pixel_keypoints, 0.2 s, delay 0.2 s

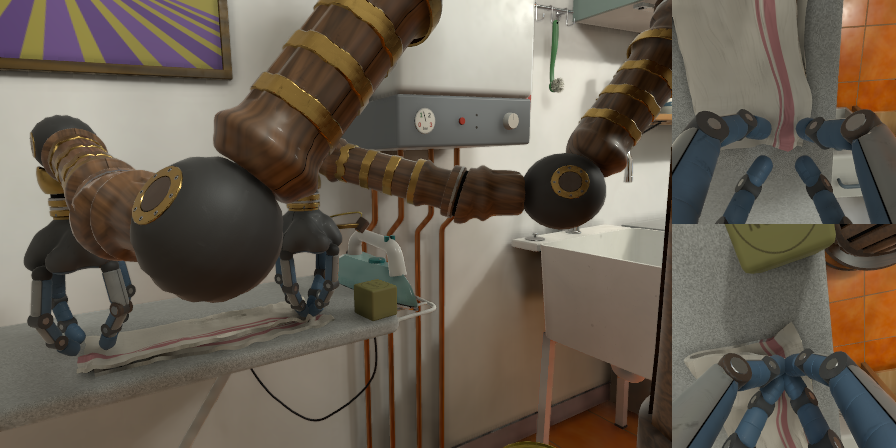R -51 151 778, 3 99 15, -50 15 -85, 0, tips 0 -10 179, 12 1 178, -1 10 179, -13 3 176. L -368 167 635, 5 99 14, 92 1 -39, 42, tips 0 31 179, 31 0 179, 0 -31 179, -31 0 179. Camera 1181, -4 -99 -15

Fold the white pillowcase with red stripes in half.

R468525500473619497469622503t500530477i460499467m501458464r537497470 L263525505284646494263638505t500501501i500500500m500499500r500500500
